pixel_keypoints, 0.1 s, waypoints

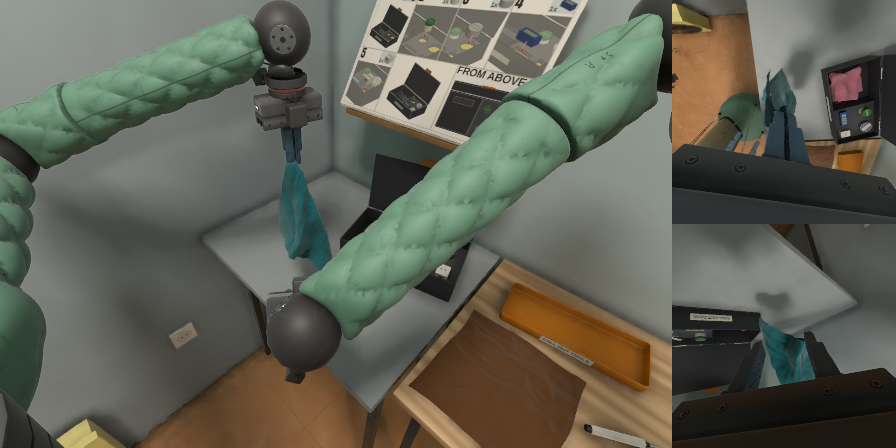R -56 130 580, -9 2 100, -99 7 -9, 50. L -83 -130 616, 0 77 64, 87 -31 38, 3. Base. Head 20 39. Camera 676, 0 -77 -64

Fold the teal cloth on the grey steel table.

R467629498488601498450606499 L451305498463396500450402496 B500500500 E500499
